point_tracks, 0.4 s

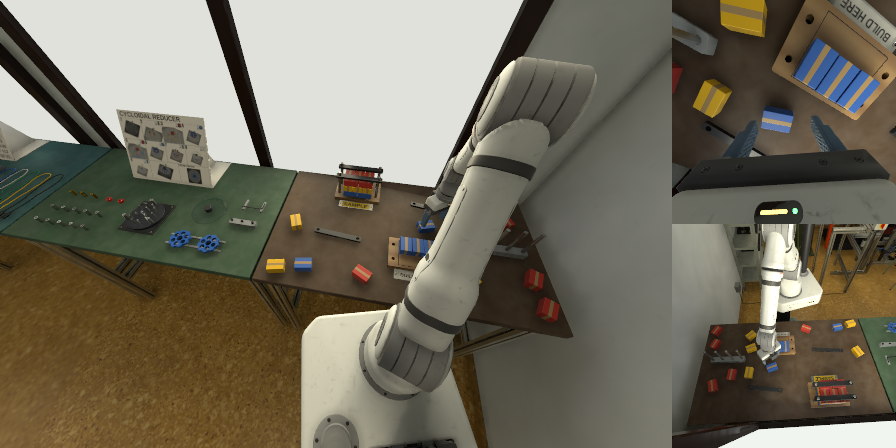R 358 -16 825, 0 61 79, -91 33 -25, 76. Base. Camera 741, 0 -61 -79
0: (444.8, 195.6, 0.730)
1: (442.5, 214.4, 0.837)
2: (421.5, 222.9, 0.813)
base: (0.000, 0.000, 0.000)

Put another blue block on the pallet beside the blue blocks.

0: (440.4, 196.7, 0.771)
1: (440.7, 217.1, 0.871)
2: (416.9, 219.7, 0.863)
